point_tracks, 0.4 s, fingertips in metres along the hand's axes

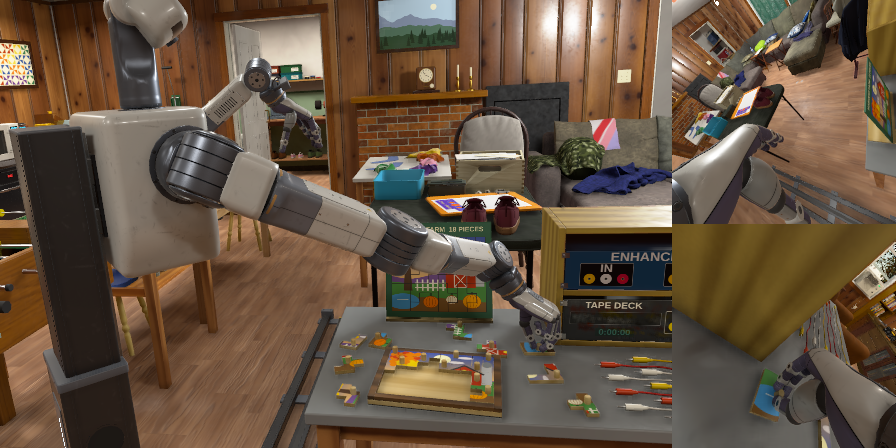R 448 264 1220, 6 97 25, 97 0 -24, 3, tips 16 36 124, 23 55 125, 6 54 126, -10 40 61, -22 40 55. L -97 -214 1522, 6 97 25, -82 19 -55, 96, tips 15 12 123, 21 -106 124, 4 -106 125, -13 -107 122, -28 -104 102. Base. Camera 611, -6 -97 -25
0: (539.5, 291.8, 1.190)
1: (532.3, 342.4, 1.223)
2: (543.5, 342.9, 1.217)
3 thumb: (0.016, 0.036, 0.124)
4 index: (0.023, 0.055, 0.125)
5 middle: (0.006, 0.054, 0.126)
6 ring: (-0.010, 0.040, 0.061)
7 little: (-0.022, 0.040, 0.055)
10: (296.6, 100.6, 1.492)
11: (281.6, 147.6, 1.490)
12: (317.4, 142.8, 1.554)
13 thumb: (0.015, 0.012, 0.123)
14 index: (0.021, -0.106, 0.124)
15 middle: (0.004, -0.106, 0.125)
16 ring: (-0.013, -0.107, 0.122)
17 little: (-0.028, -0.104, 0.102)
base: (0.000, 0.000, 0.000)

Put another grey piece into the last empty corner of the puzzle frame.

0: (533.5, 277.4, 1.175)
1: (526.7, 329.2, 1.206)
2: (536.5, 329.3, 1.203)
3 thumb: (0.016, 0.042, 0.123)
4 index: (0.023, 0.053, 0.124)
5 middle: (0.006, 0.051, 0.124)
6 ring: (-0.010, 0.041, 0.061)
7 little: (-0.021, 0.040, 0.055)
10: (296.6, 100.6, 1.492)
11: (281.6, 147.5, 1.490)
12: (317.4, 142.8, 1.554)
